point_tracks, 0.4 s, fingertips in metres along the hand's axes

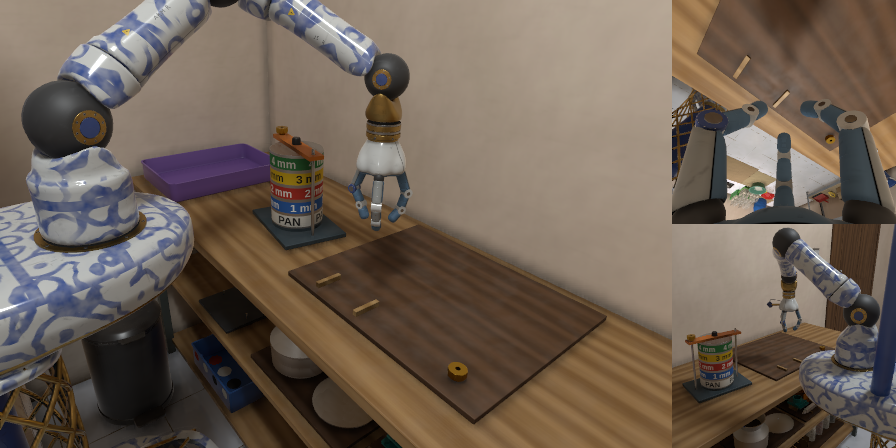R 78 -14 868, -2 91 42, 77 28 -58, 44, tips 0 -30 146, 26 15 147, -25 15 146. Base. Camera 553, 3 -90 -43
0: (380.9, 153.4, 0.818)
1: (363.3, 211.0, 0.887)
2: (391.1, 220.3, 0.850)
3 thumb: (0.000, -0.030, 0.146)
4 index: (0.026, 0.015, 0.147)
5 middle: (-0.025, 0.015, 0.146)
base: (0.000, 0.000, 0.000)

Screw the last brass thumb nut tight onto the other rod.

0: (413.9, 200.9, 0.756)
1: (389.8, 261.3, 0.816)
2: (425.5, 269.0, 0.795)
3 thumb: (0.000, -0.030, 0.147)
5 middle: (-0.026, 0.015, 0.146)
